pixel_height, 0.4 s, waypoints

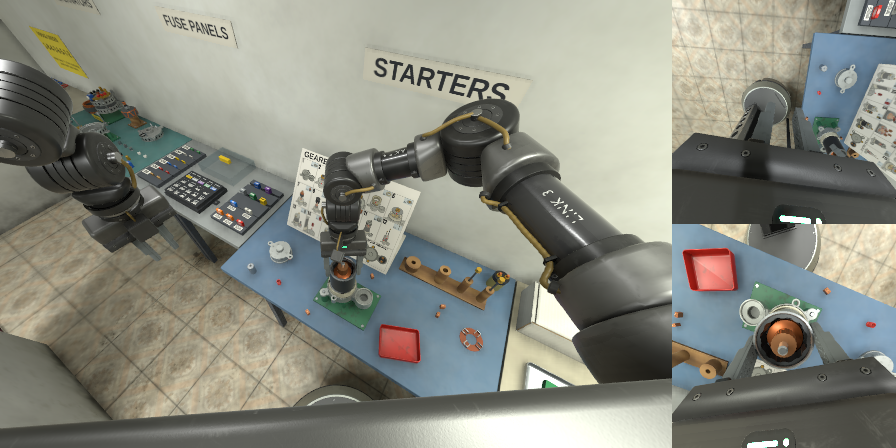R 19 610 328, 1 97 -25, -100 0 -6, 72. L -342 420 274, 0 100 0, 65 0 76, 26. Base. Camera 775, 0 78 63, 100 0 0

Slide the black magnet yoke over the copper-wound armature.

R342270160500500500492 L162248356 B500500500
